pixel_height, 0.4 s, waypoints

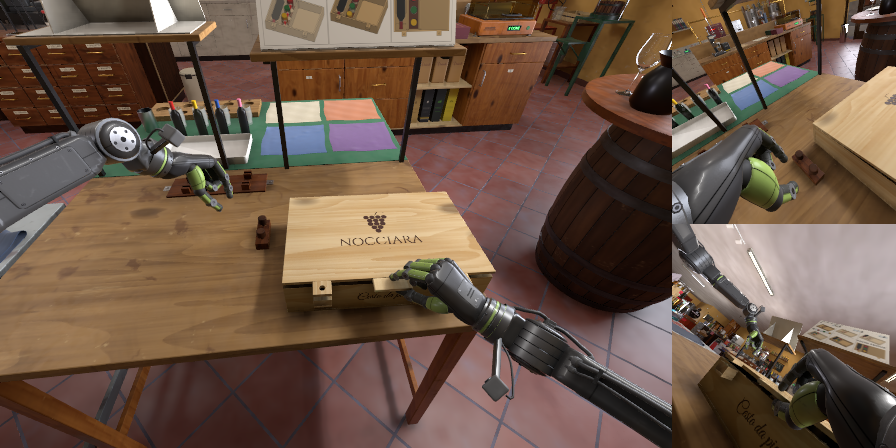R 116 443 326, -68 52 51, -40 -86 33, 5, tips 15 33 124, 16 61 126, 6 43 74, -10 40 66, -21 39 60. L -246 389 510, 37 93 -9, -23 0 -97, 17, tips 15 -24 124, 15 -69 125, 6 -43 74, -10 -40 66, -21 -39 60. Base. Head -6 42. Camera 545, 0 67 74, 100 0 0

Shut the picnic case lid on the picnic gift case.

R398284098500500500499t500501500i500501499m500500500r500500501l500500500 L223198157500499500501t500500500i499499500m500500500r500500500l500500500 B500500500
